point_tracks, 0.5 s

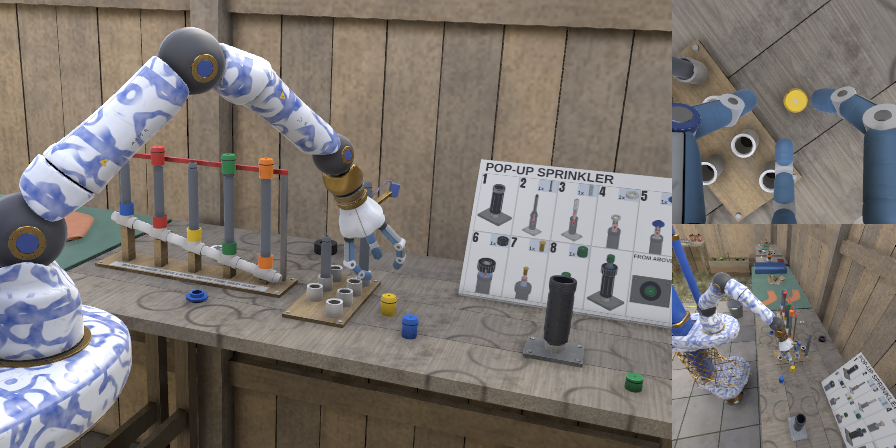R 84 75 1434, 35 79 50, 11 50 -86, 52, tips 0 -34 146, 30 17 147, -29 17 147. Base. Camera 581, 3 -96 -28
0: (357.6, 212.6, 1.374)
1: (375.8, 252.0, 1.465)
2: (381.7, 272.4, 1.403)
3: (0.000, -0.034, 0.146)
4: (0.030, 0.017, 0.147)
5: (-0.029, 0.017, 0.147)
base: (0.000, 0.000, 0.000)

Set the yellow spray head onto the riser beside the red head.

0: (363.6, 227.1, 1.377)
1: (382.6, 265.6, 1.467)
2: (387.9, 286.5, 1.405)
3: (0.000, -0.035, 0.146)
